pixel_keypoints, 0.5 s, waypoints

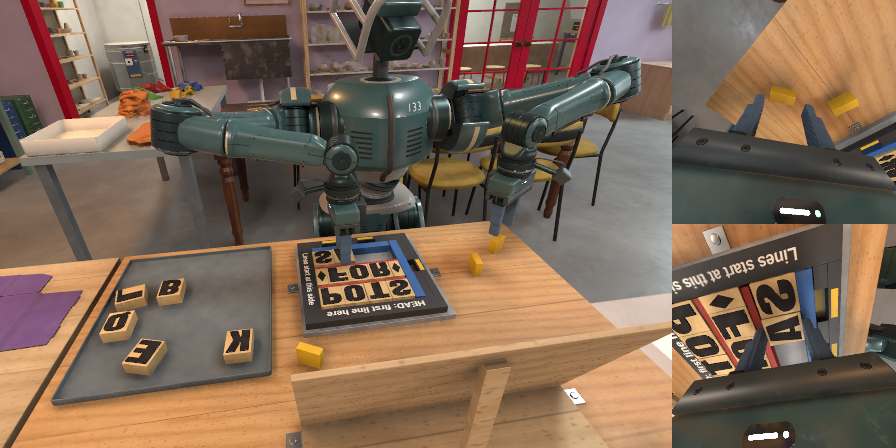R 15 56 778, 2 87 49, -15 -49 86, 49. L 360 1 809, 2 87 50, -74 35 -57, 52. Base. Camera 482, -2 -87 -50

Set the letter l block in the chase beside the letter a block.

R505457495510551487503518504 L675423500 B500500500
